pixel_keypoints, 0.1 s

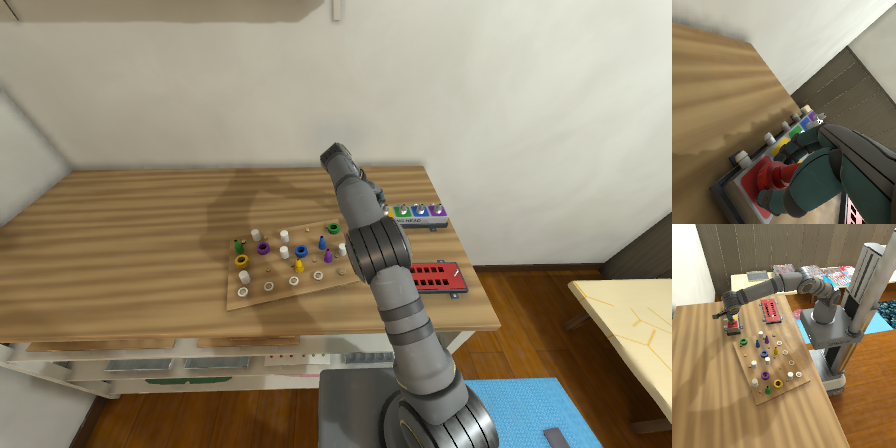R 101 -54 775, 0 70 71, 98 -15 15, 32, tips 13 15 105, 20 59 105, 6 60 105. Base. Camera 584, 0 -70 -72

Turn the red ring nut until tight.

R535425499524481484537466514t500497499i500504500m500504499 B500500500
